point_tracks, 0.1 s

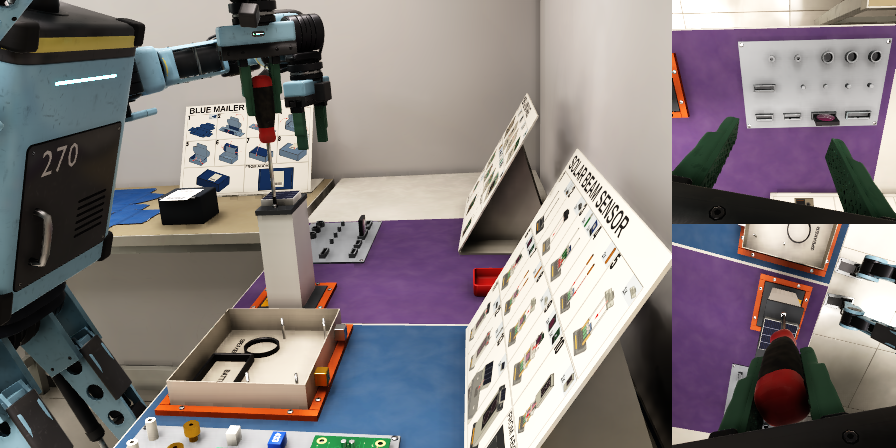R -110 -180 978, 8 95 30, -96 16 -24, 29. L -47 -171 1295, 10 95 28, 43 -30 85, 75. Base. Camera 428, -9 -96 -28
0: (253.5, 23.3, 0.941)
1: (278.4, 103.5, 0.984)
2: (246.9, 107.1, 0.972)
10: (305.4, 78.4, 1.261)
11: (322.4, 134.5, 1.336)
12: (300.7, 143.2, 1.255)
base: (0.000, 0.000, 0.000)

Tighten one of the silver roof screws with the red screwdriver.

0: (253.4, 23.3, 0.942)
1: (269.5, 104.5, 0.980)
2: (256.4, 106.0, 0.975)
10: (305.7, 78.4, 1.261)
11: (322.7, 134.5, 1.336)
12: (300.9, 143.3, 1.255)
